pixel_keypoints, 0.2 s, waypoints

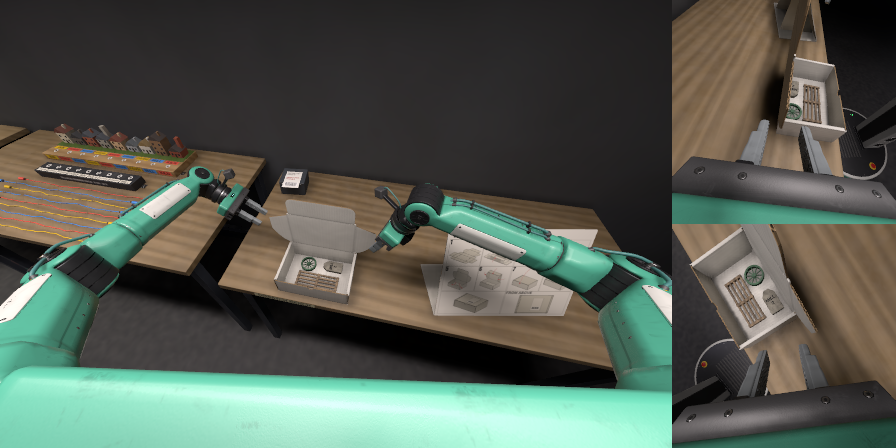R 121 54 679, -33 46 83, 56 -61 56, 38. L -254 -25 792, 80 51 32, -21 74 -64, 38. Base. Camera 782, 0 -65 -76

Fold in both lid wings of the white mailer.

R568471540540516521544495526 L391459502420497502428478502 B500500500
